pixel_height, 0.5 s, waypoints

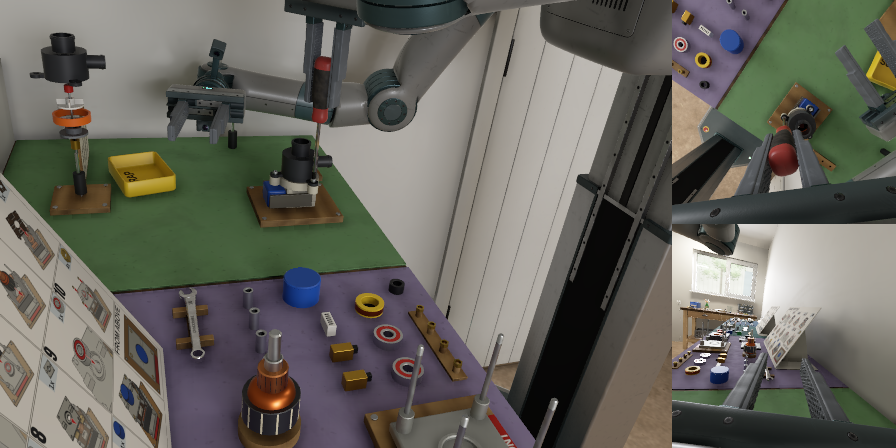R -185 331 852, 5 0 -100, -100 0 -5, 50. L 6 270 900, 0 100 0, -88 0 47, 29. Base. Camera 484, 5 48 88, 100 -10 0

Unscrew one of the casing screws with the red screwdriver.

R192132152 L321099208500461500473 B500500500
